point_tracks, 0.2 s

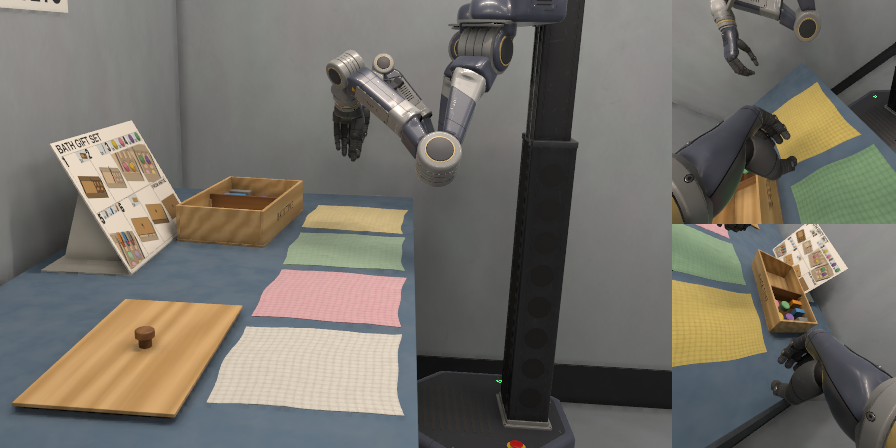R 57 -251 2078, -2 97 26, -79 14 -60, 28, tips 15 25 124, 21 68 126, 4 68 125, -13 69 122, -28 71 109. L 45 -172 1720, -2 97 25, -11 25 -96, 29, tips 15 -25 125, 21 -68 125, 4 -69 125, -12 -69 122, -28 -72 110. Base. Camera 475, 2 -97 -26
0: (355.4, 97.3, 2.047)
1: (360.5, 137.7, 2.093)
2: (348.0, 138.8, 2.064)
3: (0.015, 0.025, 0.124)
4: (0.021, 0.068, 0.126)
5: (0.004, 0.068, 0.125)
6: (-0.013, 0.069, 0.122)
7: (-0.028, 0.071, 0.109)
10: (354.9, 103.5, 1.689)
11: (352.5, 154.5, 1.696)
12: (354.3, 151.4, 1.743)
13: (0.015, -0.025, 0.125)
14: (0.021, -0.068, 0.125)
15: (0.004, -0.069, 0.125)
16: (-0.012, -0.069, 0.122)
17: (-0.028, -0.072, 0.110)
base: (0.000, 0.000, 0.000)

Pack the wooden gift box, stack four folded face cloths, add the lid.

0: (355.3, 97.8, 2.046)
1: (360.7, 138.2, 2.092)
2: (347.7, 139.4, 2.062)
3: (0.015, 0.022, 0.124)
4: (0.021, 0.071, 0.126)
5: (0.004, 0.071, 0.125)
6: (-0.013, 0.072, 0.122)
7: (-0.028, 0.074, 0.109)
10: (354.6, 104.1, 1.689)
11: (352.4, 155.1, 1.695)
12: (353.9, 151.9, 1.744)
13: (0.015, -0.022, 0.125)
14: (0.021, -0.071, 0.125)
15: (0.004, -0.072, 0.125)
16: (-0.012, -0.072, 0.122)
17: (-0.028, -0.074, 0.109)
